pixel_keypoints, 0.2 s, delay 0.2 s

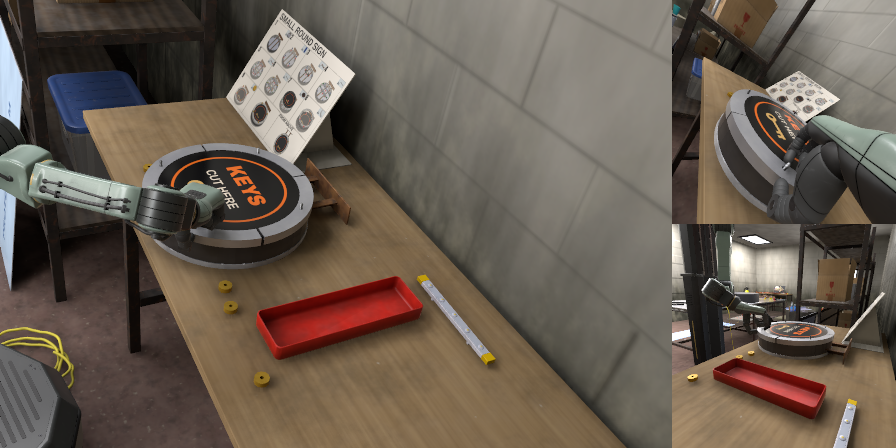R -277 16 1325, -7 60 80, 29 -76 59, 14, tips 23 32 129, 24 78 131, 8 53 84, -13 48 75. Base. Camera 908, 16 -79 -59

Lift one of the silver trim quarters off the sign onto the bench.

R355440490360504494364493488t501510496i502488495m500500495r500501496 B500500500
